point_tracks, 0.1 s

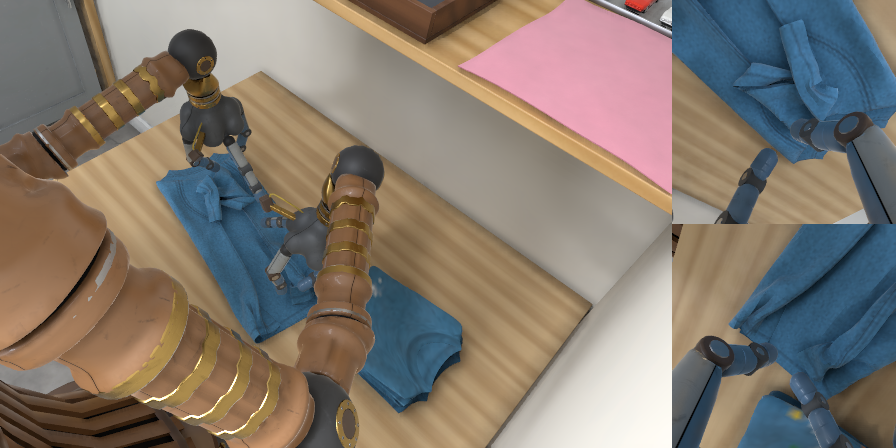R -79 114 1017, -40 69 61, 80 -7 60, 25, tips 0 -23 179, 146 0 158, 0 22 179, -146 0 158. L -240 -138 1173, 2 54 84, -78 53 -32, 26, tips 0 23 179, 146 0 157, 0 -23 179, -146 0 158. Base. Camera 1756, 8 -62 -78
0: (317.1, 240.9, 0.944)
1: (282.3, 285.7, 1.003)
2: (302.9, 282.5, 1.031)
3: (0.000, -0.023, 0.179)
4: (0.146, 0.000, 0.158)
5: (0.000, 0.022, 0.179)
6: (-0.146, 0.000, 0.158)
10: (211.4, 119.6, 1.071)
11: (213.9, 163.9, 1.165)
12: (232.1, 153.3, 1.180)
13: (0.000, 0.023, 0.179)
14: (0.146, 0.000, 0.157)
15: (0.000, -0.023, 0.179)
16: (-0.146, 0.000, 0.158)
base: (0.000, 0.000, 0.000)

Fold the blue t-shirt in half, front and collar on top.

0: (317.1, 240.8, 0.944)
1: (282.2, 285.7, 1.003)
2: (303.0, 282.4, 1.031)
3: (0.000, -0.022, 0.179)
5: (0.000, 0.023, 0.179)
10: (215.4, 116.6, 1.071)
11: (220.1, 160.9, 1.166)
12: (237.7, 149.4, 1.180)
